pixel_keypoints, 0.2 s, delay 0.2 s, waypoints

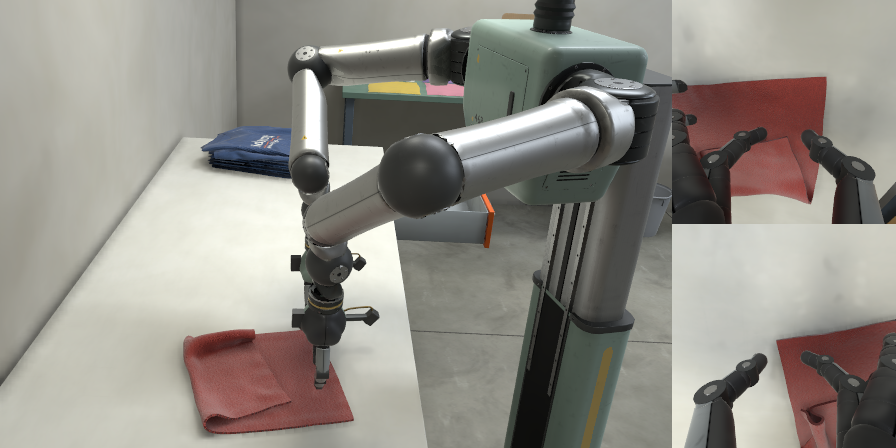R -40 184 1461, -4 91 42, 12 42 -90, 38, tips 0 -29 145, 23 103 129, 0 27 147, -23 101 131. L -31 258 1236, -9 85 53, 9 53 -84, 38, tips 0 29 145, 23 -103 129, 0 -27 146, -23 -102 129. Base. Camera 1625, 5 -91 -41

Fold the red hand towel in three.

R478562489476629487478648491t500499500i500500500m500500500r500502498 L504652508502753494497720501t500500500i500501501m500499500r500500501 B500500500
